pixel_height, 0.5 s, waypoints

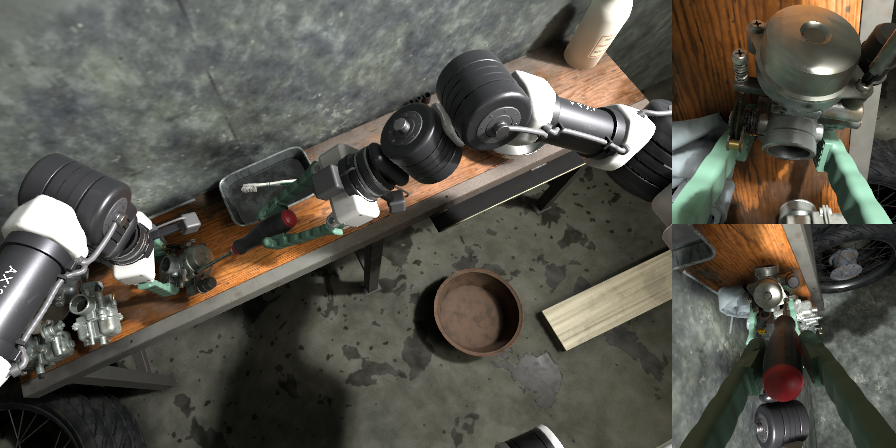R -123 617 239, -80 58 -18, 25 5 -97, 26. L -340 775 217, -4 100 0, 20 0 -98, 42. Camera 805, -5 93 37, 100 5 0

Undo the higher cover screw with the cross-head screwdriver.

R274227188550463511475 L169272027500499500491
